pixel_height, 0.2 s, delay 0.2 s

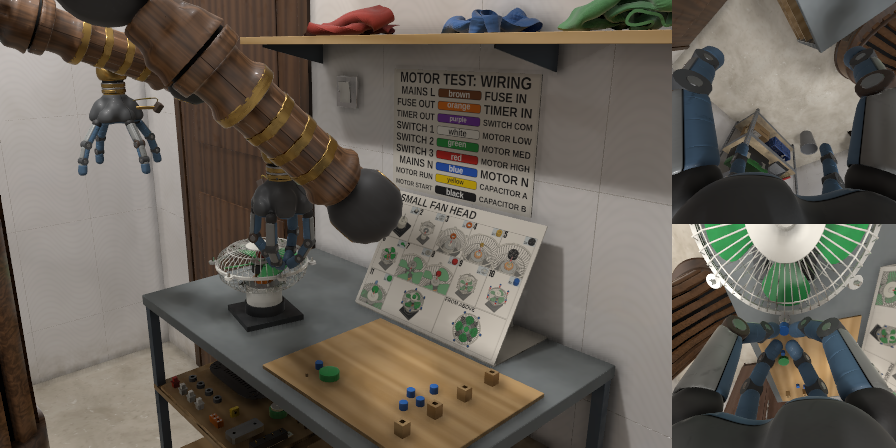R -118 454 1257, -1 100 0, 96 1 -29, 19, tips 0 -21 178, 21 1 178, 0 17 176, -16 0 175. L -573 310 1639, 0 100 0, 77 0 -64, 195, tips 0 110 179, 110 0 179, 0 -110 179, -110 0 179. Base. Camera 634, 0 28 96, 100 1 0

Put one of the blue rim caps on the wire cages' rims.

R283264171500500499496t500503499i496496498m500500500r500500500 L121162324500500500500 B500500500
